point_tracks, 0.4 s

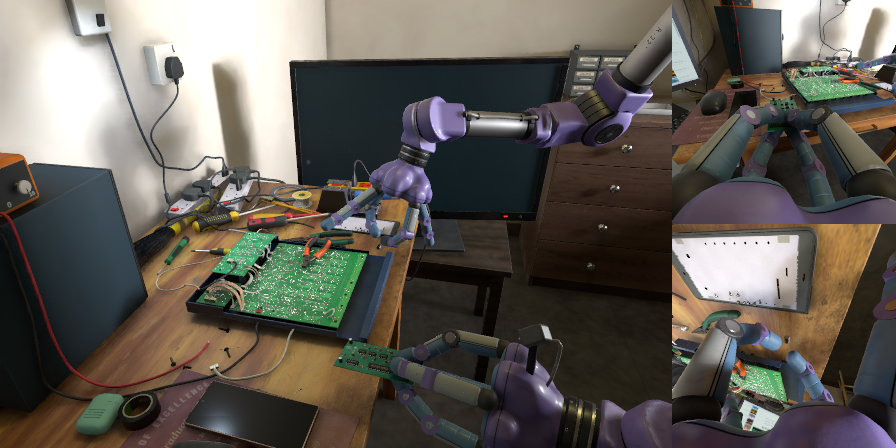R 94 36 950, -34 90 28, 46 41 -79, 17, tips 0 -19 163, 146 0 158, 0 18 162, -143 0 160. L 90 187 563, -86 -16 49, 29 -93 21, 2, tips 0 10 177, 11 1 177, -1 -11 178, -11 0 177. Camera 506, -3 -88 -48
0: (399.1, 188.6, 0.917)
1: (373.7, 235.6, 0.965)
2: (382.8, 243.2, 0.935)
3: (0.000, -0.019, 0.163)
4: (0.146, 0.000, 0.158)
5: (0.000, 0.018, 0.162)
6: (-0.143, 0.000, 0.160)
10: (502.1, 401.3, 0.504)
11: (406.9, 359.5, 0.565)
12: (402.6, 376.3, 0.560)
13: (0.000, 0.010, 0.177)
14: (0.011, 0.001, 0.177)
15: (-0.001, -0.011, 0.178)
16: (-0.011, 0.000, 0.177)

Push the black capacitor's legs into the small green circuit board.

0: (398.1, 195.0, 0.925)
1: (373.1, 241.8, 0.971)
2: (382.8, 249.4, 0.942)
4: (0.146, 0.000, 0.157)
5: (0.000, 0.018, 0.163)
6: (-0.147, 0.000, 0.156)
10: (502.1, 401.2, 0.504)
11: (406.8, 360.1, 0.565)
12: (402.7, 375.6, 0.560)
13: (0.000, -0.014, 0.159)
14: (-0.023, -0.006, 0.150)
15: (0.001, 0.026, 0.148)
16: (0.023, 0.004, 0.151)
